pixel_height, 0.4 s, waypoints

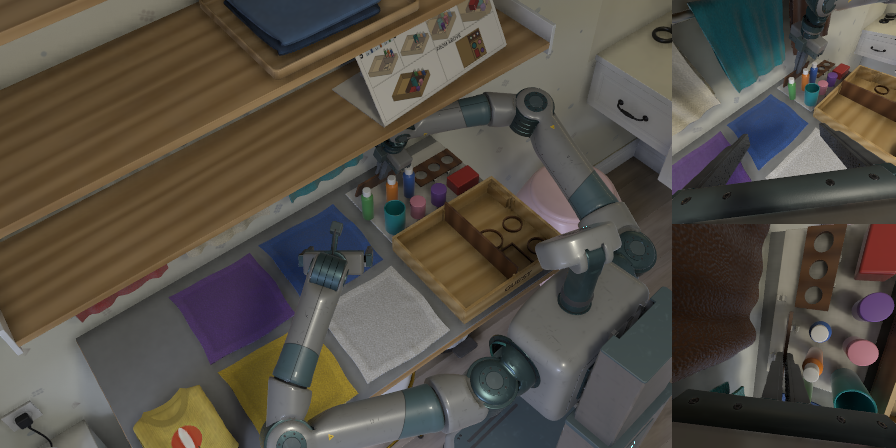R 3 1489 1381, -19 94 27, 54 33 -78, 5. L -106 1359 1013, 4 70 72, 100 0 -6, 128. Base. Camera 1588, -7 78 63, 100 8 0

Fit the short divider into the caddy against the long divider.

R381171106507500504495 L339251230
